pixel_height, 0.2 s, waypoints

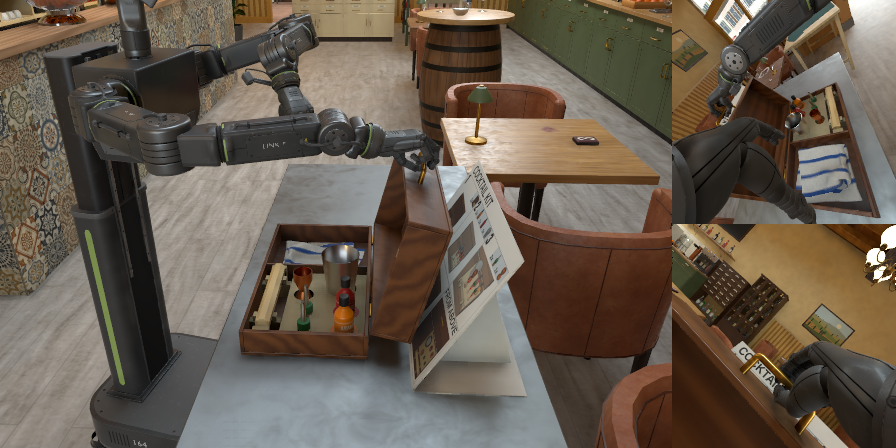R 166 399 1022, 56 82 11, 80 -57 16, 2, tips 14 36 100, 19 51 103, 5 51 102, -8 34 54, -18 33 49. L -101 409 1222, 0 100 0, -46 0 89, 81, tips 13 10 103, 20 -89 104, 5 -89 105, -8 -34 56, -18 -33 51. Base. Camera 694, 0 45 89, 100 1 0

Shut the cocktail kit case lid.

R424167296500500500524t498483504i501507503m500508503r500500502l500500502 L292140286500500500500t500500500i499500500r500500500l499500500 B500500500
